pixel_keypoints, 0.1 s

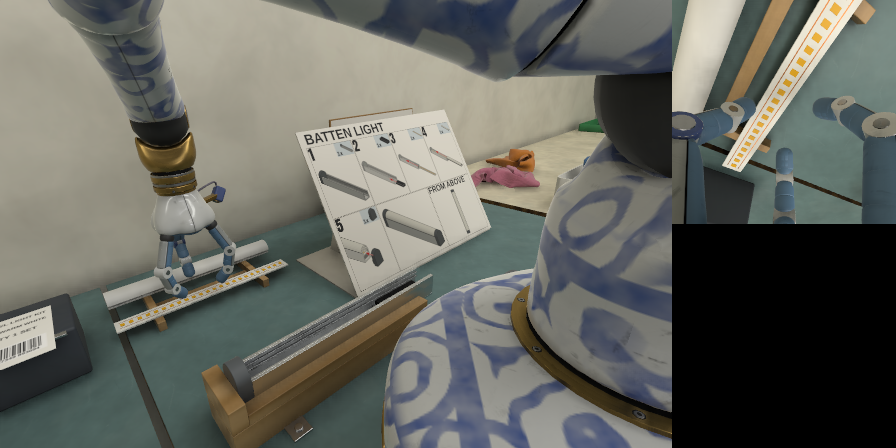R -227 88 582, 5 92 38, 65 26 -72, 58, tips 0 -37 147, 32 19 146, -31 19 146. Base. Camera 351, -5 -92 -38

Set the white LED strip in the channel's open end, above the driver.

R355479526362567520377592526t500500500i499500500m500500500 B500500500
